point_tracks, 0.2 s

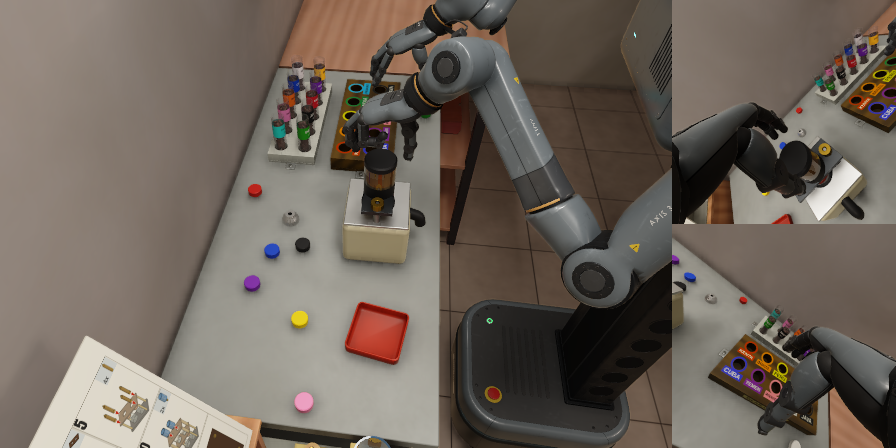R 148 -323 1116, 2 65 76, -99 -11 11, 96, tips 17 -13 122, 29 106 123, 6 107 125, -18 107 121. L 82 -135 872, 1 64 77, 93 27 -24, 76, tips 17 -1 124, 28 -93 125, 6 -93 125, -13 -41 67. Base. Camera 1642, -2 -65 -76
0: (406.0, 28.7, 1.025)
1: (427.1, 81.2, 1.110)
2: (375.3, 77.2, 1.123)
3: (0.017, -0.013, 0.122)
4: (0.029, 0.106, 0.123)
5: (0.006, 0.107, 0.125)
6: (-0.018, 0.107, 0.121)
10: (386.4, 87.5, 0.780)
11: (408.3, 152.1, 0.861)
12: (356.2, 139.6, 0.884)
13: (0.017, -0.001, 0.124)
14: (0.028, -0.093, 0.125)
15: (0.006, -0.093, 0.125)
16: (-0.013, -0.041, 0.067)
base: (0.000, 0.000, 0.000)

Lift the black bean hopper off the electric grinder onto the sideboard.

0: (406.1, 28.3, 1.025)
1: (427.2, 80.8, 1.110)
2: (375.4, 76.9, 1.123)
10: (386.4, 87.4, 0.780)
11: (408.3, 152.0, 0.861)
12: (356.1, 139.5, 0.884)
14: (0.028, -0.094, 0.125)
15: (0.006, -0.094, 0.125)
